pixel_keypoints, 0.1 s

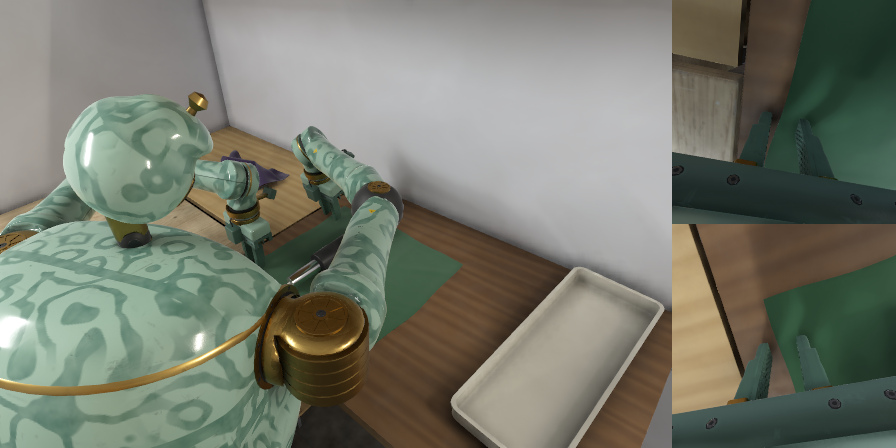R -11 -31 1088, 21 69 69, 70 39 -60, 29. L -185 81 956, 6 80 59, 70 39 -60, 28. Base. Camera 631, -6 -81 -59

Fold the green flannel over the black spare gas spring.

R484430503488478503501488503 L410490503426561500413544505 B500500500
